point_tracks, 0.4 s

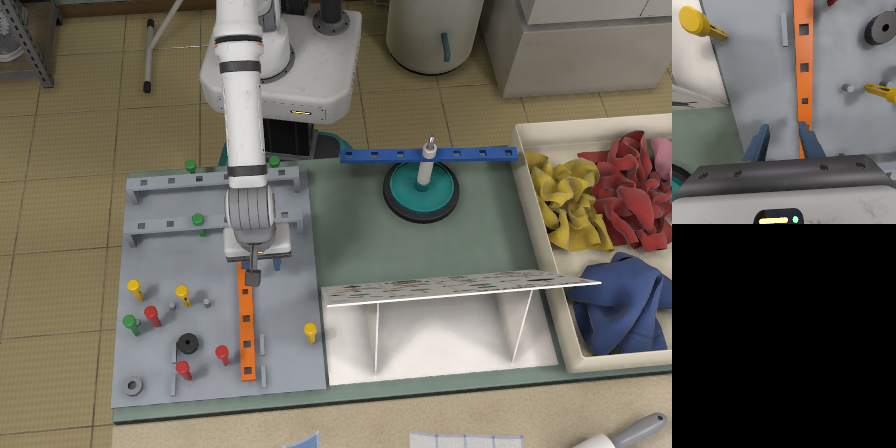R -135 75 1259, -1 46 89, -99 8 -5, 41. Camera 1208, 1 -50 -87
0: (255.5, 235.3, 1.152)
1: (278.1, 262.4, 1.261)
2: (245.1, 265.4, 1.257)

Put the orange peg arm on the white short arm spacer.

0: (234.2, 251.8, 1.163)
1: (258.4, 280.4, 1.269)
2: (225.5, 283.3, 1.265)
